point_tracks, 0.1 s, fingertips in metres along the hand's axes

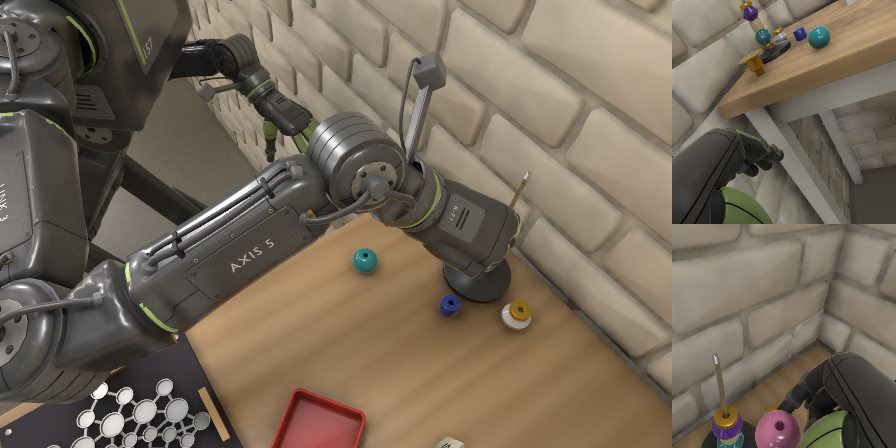R 158 5 536, 22 13 97, 88 40 -26, 21, tips 15 22 124, 15 71 125, 7 45 63, -10 42 56, -22 42 51. L -84 -120 918, 12 78 61, -82 -27 50, 96, tips 15 12 123, 21 -106 124, 4 -106 125, -13 -107 122, -28 -104 102. Base. Camera 1553, 1 -56 -83
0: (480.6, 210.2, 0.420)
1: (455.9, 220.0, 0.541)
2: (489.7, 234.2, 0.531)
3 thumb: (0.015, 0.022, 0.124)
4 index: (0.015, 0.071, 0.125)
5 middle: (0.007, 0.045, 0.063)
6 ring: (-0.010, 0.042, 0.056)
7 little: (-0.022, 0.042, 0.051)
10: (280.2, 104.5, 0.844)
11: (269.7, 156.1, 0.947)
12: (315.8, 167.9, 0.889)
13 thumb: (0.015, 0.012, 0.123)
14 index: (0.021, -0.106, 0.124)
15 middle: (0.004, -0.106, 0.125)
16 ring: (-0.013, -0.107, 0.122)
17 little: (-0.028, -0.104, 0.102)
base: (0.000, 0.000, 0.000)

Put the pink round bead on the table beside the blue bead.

0: (455.0, 250.7, 0.457)
1: (442.5, 253.7, 0.576)
2: (462.2, 262.4, 0.569)
3 thumb: (0.017, 0.033, 0.122)
4 index: (0.016, 0.061, 0.123)
6 ring: (-0.011, 0.043, 0.056)
7 little: (-0.021, 0.042, 0.051)
